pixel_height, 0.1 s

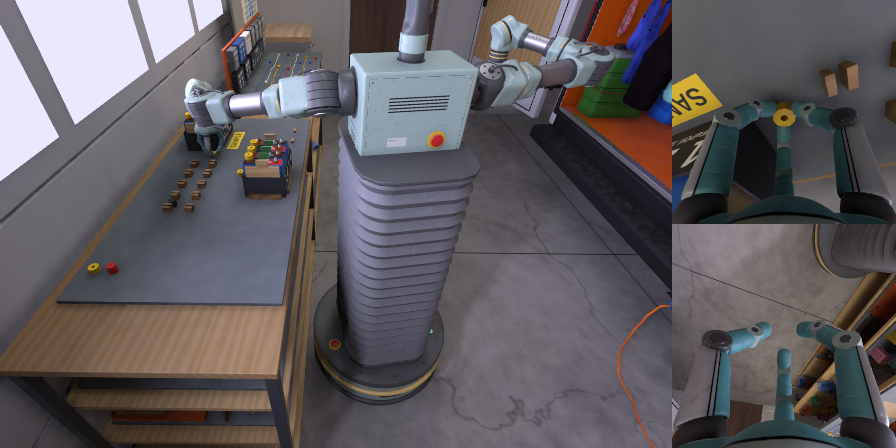R 552 497 1297, 0 100 0, -98 0 18, 34, tips 0 -25 146, 22 12 147, -22 12 147. L -482 694 1277, 0 100 0, 12 0 -99, 21, tips 0 18 146, 16 -9 146, -16 -9 146. Base. Camera 729, 1 64 77, 100 -1 0

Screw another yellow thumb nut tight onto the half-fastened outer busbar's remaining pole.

R484103232500500500501t500500500i500501500m499500500 L211147055500500500485t500492497i490505495m511506495 B500500500
